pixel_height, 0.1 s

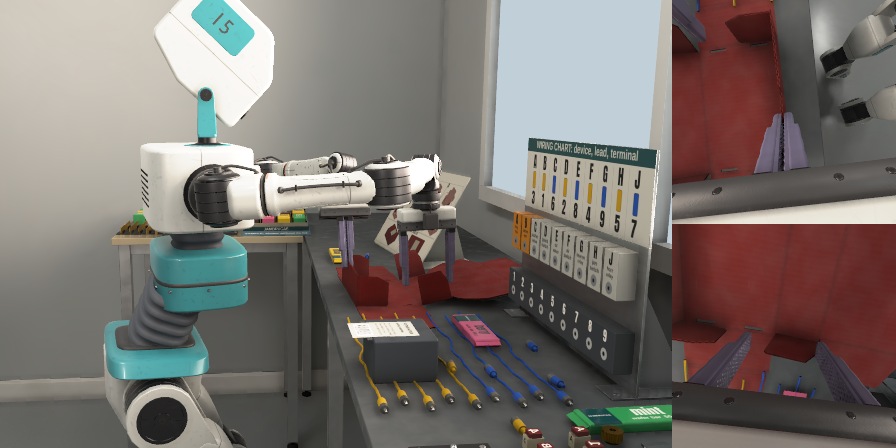R 217 378 1508, 5 100 -1, 99 -5 16, 94. L 32 373 1638, 6 94 -35, -99 1 -15, 3. Base. Camera 444, 0 16 99, 100 -1 0

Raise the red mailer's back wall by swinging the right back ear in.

R420274075499500504498 L347268057501497501497 B500500500
